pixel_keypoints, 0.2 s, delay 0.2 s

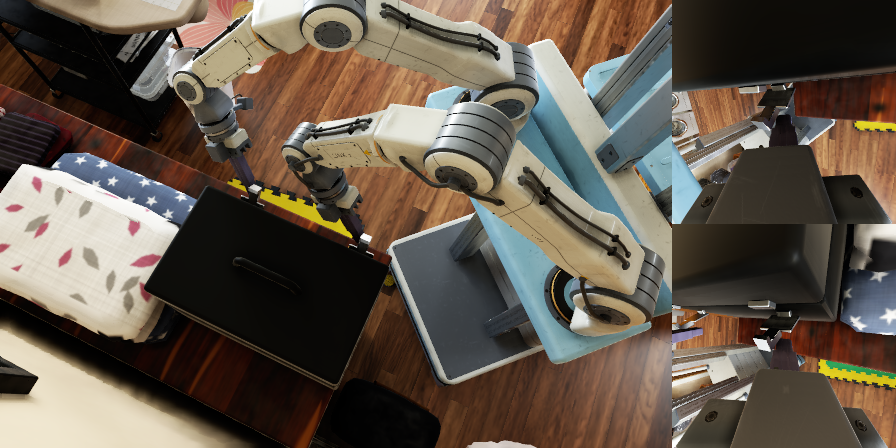R -170 -70 1015, 30 74 61, -79 -17 59, 0. L 46 25 978, 38 61 69, -79 -17 59, 0. Camera 1104, 0 -35 -94

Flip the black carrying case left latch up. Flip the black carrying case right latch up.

R384377462415454464407452465 L496466461515524466527528462
